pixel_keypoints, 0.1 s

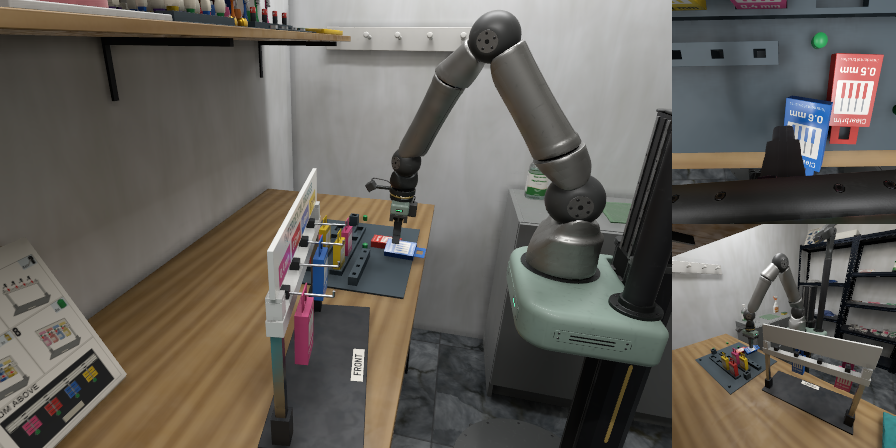R 169 42 1226, -7 92 39, 19 -38 91, 0. Base. Camera 573, 1 -92 -38

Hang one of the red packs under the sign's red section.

R566458503557519504560516503 B500500500
